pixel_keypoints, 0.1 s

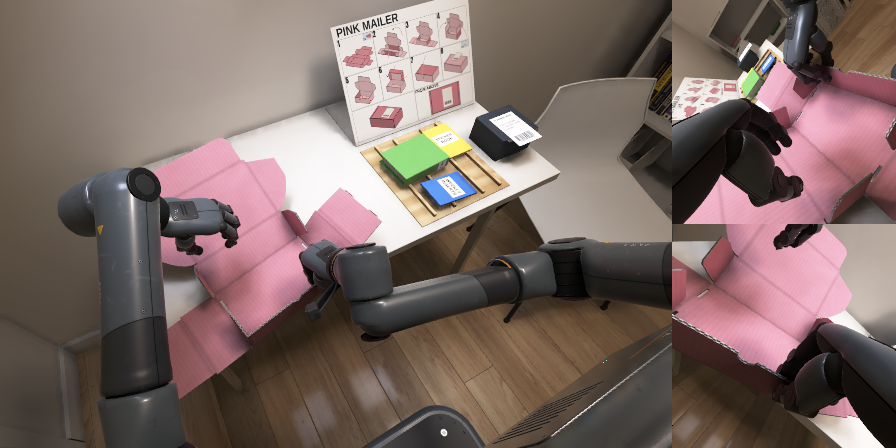R -33 117 736, -1 59 81, -57 -67 48, 0, tips 16 38 123, 24 51 125, 6 53 123, -13 42 57. L -227 36 686, -8 43 90, -90 35 -25, 38, tips 17 -20 123, 26 -74 124, 6 -74 125, -15 -75 121. Base. Camera 1501, 0 -59 -81

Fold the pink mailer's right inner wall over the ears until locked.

R485539501490594498484579503t505529486i499483492m500488493r500499500 L360484500359538499393519501t500500500i500500500m500500500r500500500 B500500500
